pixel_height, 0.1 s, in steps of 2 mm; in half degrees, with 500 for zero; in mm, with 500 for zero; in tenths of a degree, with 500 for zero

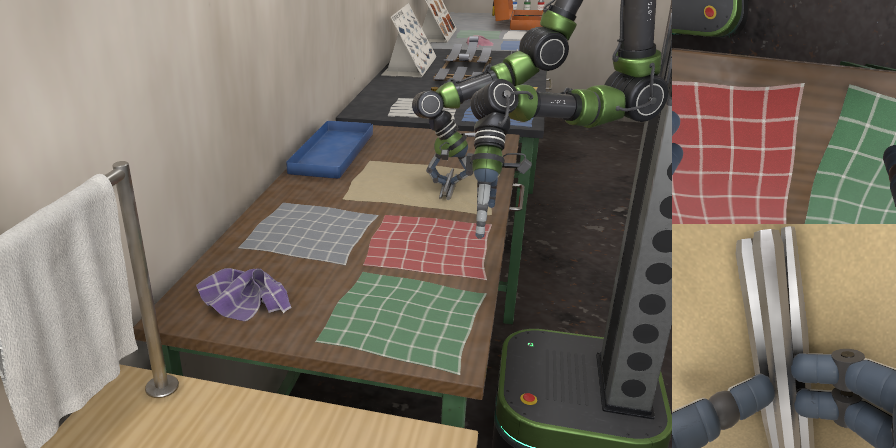R 296 728 1694, -2 100 1, -96 -2 29, 9, tips 0 -14 128, 12 12 130, -12 12 130. L 292 602 1230, 0 100 0, -28 0 -96, 126, tips 0 75 145, 12 -74 147, -12 -74 147. Base. Camera 1585, -1 45 89, 100 3 0

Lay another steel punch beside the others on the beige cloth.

R447183429500500500491t500505498i500496498m500495497 L482214491 B500500500
